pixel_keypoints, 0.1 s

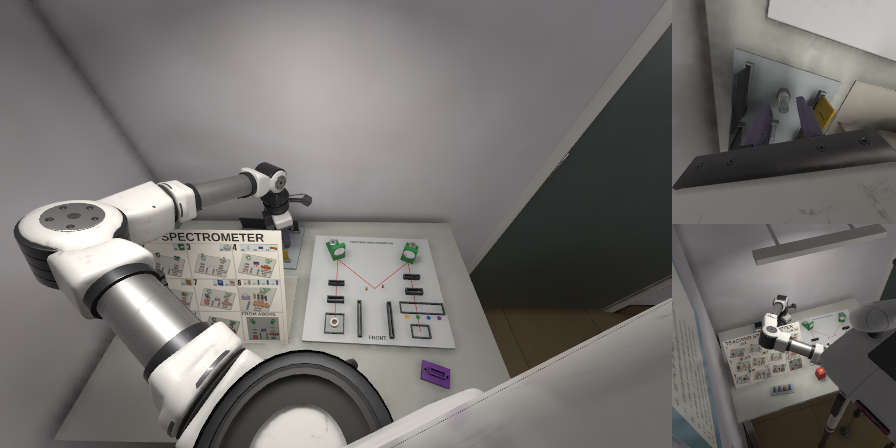R -162 36 764, 0 67 74, 43 67 -61, 34. Base. Head -20 48. Camera 655, 0 -67 -74

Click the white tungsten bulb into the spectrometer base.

R442483522447513519452530520 B500500500 E500500
